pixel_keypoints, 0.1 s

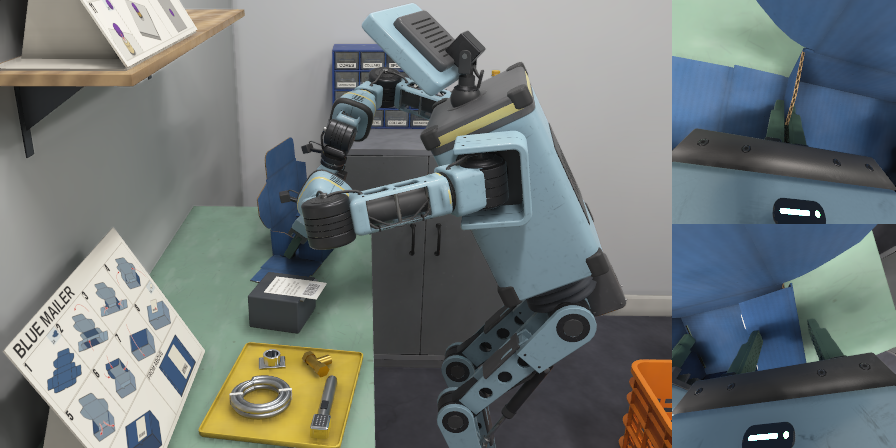R -43 -54 1940, -26 85 46, 31 -37 87, 64. L -115 71 1791, -48 74 48, 33 -35 88, 3. Base. Camera 751, 0 -93 -37

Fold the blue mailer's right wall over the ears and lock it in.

R500425506477487507488471507 L476495502454545500452548503 B500500500
